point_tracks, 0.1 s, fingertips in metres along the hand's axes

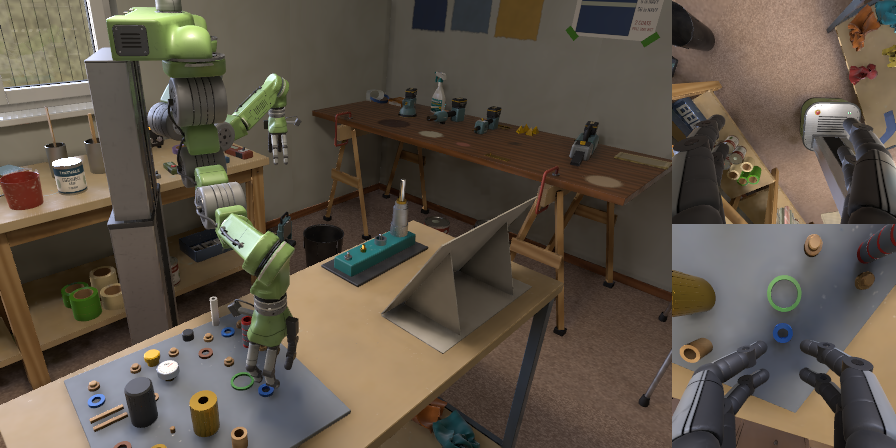R -122 286 956, -2 90 44, 36 -40 84, 36, tips 19 -26 147, 18 26 147, -18 26 146, -18 -26 146. L -220 -261 1851, -3 90 44, 25 43 -87, 126, tips 18 74 147, 18 -74 147, -18 -74 147, -18 74 147. Base. Camera 751, 2 -90 -44
0: (270.5, 318.9, 0.904)
1: (265.7, 378.3, 0.933)
2: (279.2, 359.7, 0.980)
3 thumb: (0.019, -0.026, 0.147)
4 index: (0.018, 0.026, 0.147)
5 middle: (-0.018, 0.026, 0.146)
6 ring: (-0.018, -0.026, 0.146)
10: (276.1, 122.8, 1.799)
11: (279.9, 160.2, 1.788)
12: (274.2, 148.3, 1.915)
13 thumb: (0.018, 0.074, 0.147)
14 index: (0.018, -0.074, 0.147)
15 middle: (-0.018, -0.074, 0.147)
16 ring: (-0.018, 0.074, 0.147)
base: (0.000, 0.000, 0.000)

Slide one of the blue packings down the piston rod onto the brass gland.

0: (270.0, 322.4, 0.907)
1: (265.3, 381.4, 0.936)
2: (278.7, 362.9, 0.983)
10: (276.0, 122.8, 1.799)
11: (279.9, 160.2, 1.788)
12: (274.1, 148.3, 1.914)
